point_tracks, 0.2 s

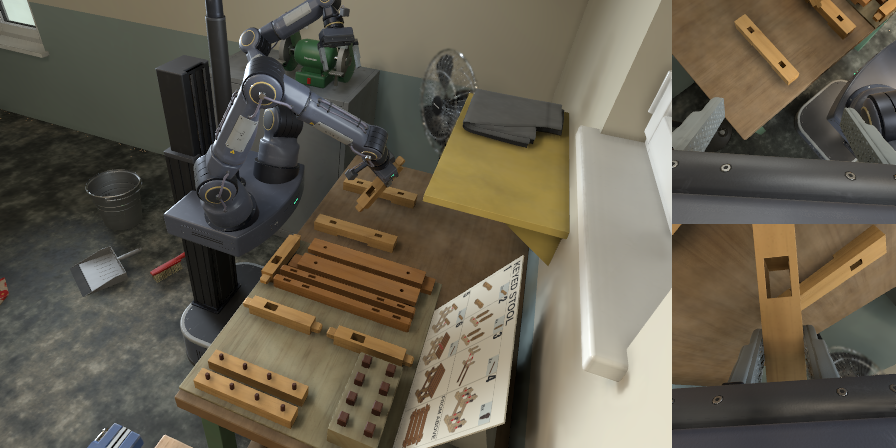R 144 -137 1386, 22 32 92, -59 -71 39, 34. L 21 -540 1562, 19 98 6, -92 20 -33, 110. Base. Camera 928, 5 -78 -62
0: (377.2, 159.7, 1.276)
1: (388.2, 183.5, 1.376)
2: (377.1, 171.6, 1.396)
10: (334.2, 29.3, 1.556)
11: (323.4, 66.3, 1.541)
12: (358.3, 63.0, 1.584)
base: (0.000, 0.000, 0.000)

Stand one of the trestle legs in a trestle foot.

0: (383.7, 155.7, 1.299)
1: (392.8, 171.6, 1.408)
2: (387.9, 167.7, 1.415)
10: (334.2, 29.3, 1.556)
11: (323.3, 66.3, 1.541)
12: (358.3, 63.0, 1.584)
